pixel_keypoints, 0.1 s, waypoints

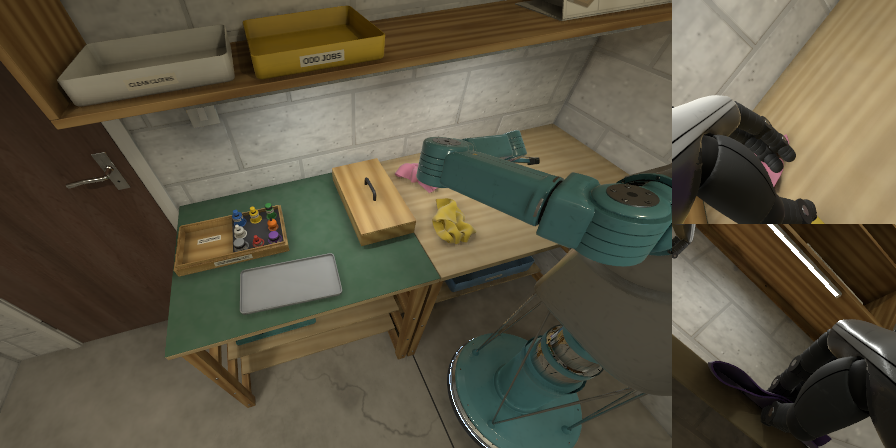R 856 30 979, -22 -37 90, -17 -90 -41, 0, tips 15 37 124, 21 50 126, 3 51 126. L 475 -151 1006, 6 66 75, 2 75 -66, 39, tips 15 -20 124, 21 -74 126, 4 -74 126. Base. Camera 1609, -6 -66 -75

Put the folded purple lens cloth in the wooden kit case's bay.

R806531494762514497764506498t503524490i498484493m502490495 L653385497644440497638422497t500500500i500500500m500500500 B500500500
